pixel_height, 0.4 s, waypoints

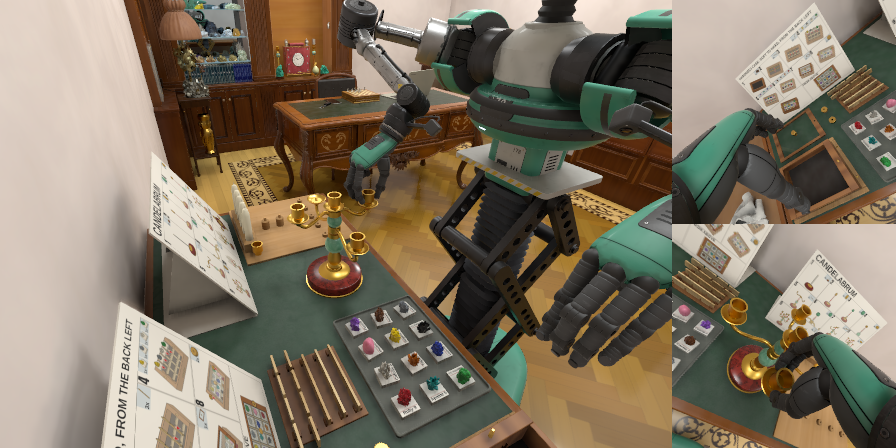R 76 359 692, 1 100 1, -92 1 -39, 28, tips 14 26 124, 24 68 126, 7 69 126, -10 42 57, -22 42 52. L 263 264 243, 0 100 -1, 91 0 40, 96, tips 15 12 123, 21 -106 124, 4 -106 125, -13 -107 122, -28 -104 102. Base. Camera 579, 0 53 85, 100 0 0

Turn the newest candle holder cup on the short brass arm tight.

R367194221499408500501t500500500i500500500m500500500r500500505l501498506 L592315316501500500500 B500500500
